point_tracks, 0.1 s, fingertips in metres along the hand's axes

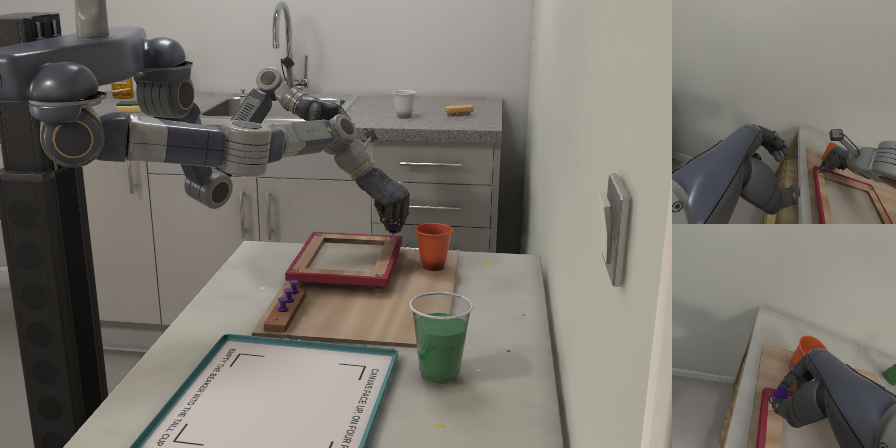R 127 4 1806, 10 89 45, 86 15 -49, 2, tips 15 34 124, 16 56 126, 6 45 63, -10 43 56, -22 42 51. L -5 -210 1963, 21 78 -59, -97 10 -22, 42, tips 15 -18 124, 24 -75 126, 6 -75 125, -10 -40 66, -21 -39 59. Base. Camera 646, -2 -95 -31
0: (389.1, 174.5, 1.753)
1: (388.8, 224.1, 1.812)
2: (397.6, 225.5, 1.801)
3 thumb: (0.015, 0.034, 0.124)
4 index: (0.016, 0.056, 0.126)
5 middle: (0.006, 0.045, 0.063)
6 ring: (-0.010, 0.043, 0.056)
7 little: (-0.022, 0.042, 0.051)
10: (322.5, 99.7, 2.034)
11: (320.1, 135.6, 1.956)
12: (345.5, 133.6, 1.970)
13 thumb: (0.015, -0.018, 0.124)
14 index: (0.024, -0.075, 0.126)
15 middle: (0.006, -0.075, 0.125)
16 ring: (-0.010, -0.040, 0.066)
17 little: (-0.021, -0.039, 0.059)
base: (0.000, 0.000, 0.000)

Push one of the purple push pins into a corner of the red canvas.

0: (389.4, 176.5, 1.756)
1: (389.5, 226.0, 1.815)
2: (397.7, 227.3, 1.805)
3 thumb: (0.017, 0.045, 0.121)
4 index: (0.018, 0.045, 0.122)
6 ring: (-0.010, 0.043, 0.055)
10: (322.6, 99.6, 2.034)
11: (320.2, 135.5, 1.956)
12: (345.4, 133.6, 1.970)
15 middle: (0.006, -0.076, 0.125)
